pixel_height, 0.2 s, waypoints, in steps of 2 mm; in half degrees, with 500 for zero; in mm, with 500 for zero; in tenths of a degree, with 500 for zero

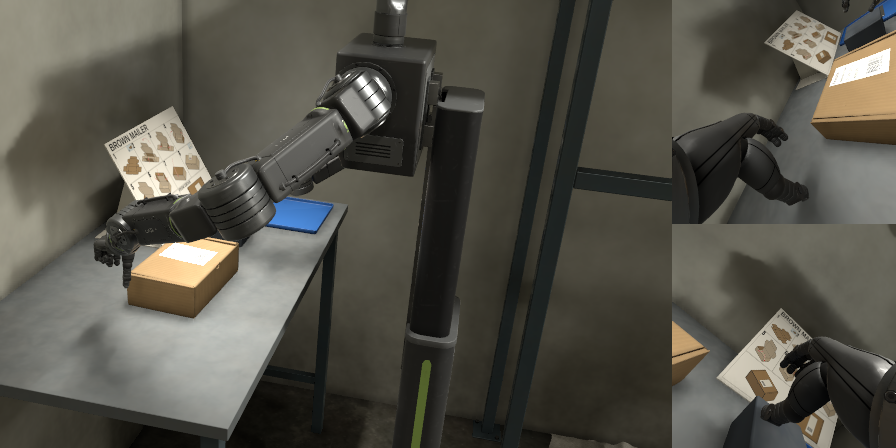R -233 697 1748, -60 79 15, -76 -62 19, 53, tips 13 6 105, 18 72 105, 4 72 106, -10 72 102, -23 75 92. L -388 697 1311, -10 98 14, 56 18 -81, 61, tips 12 -3 105, 20 -77 105, 6 -77 105, -8 -34 55, -18 -33 50. Base. Camera 1699, 3 39 92, 100 -7 0

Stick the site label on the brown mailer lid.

done
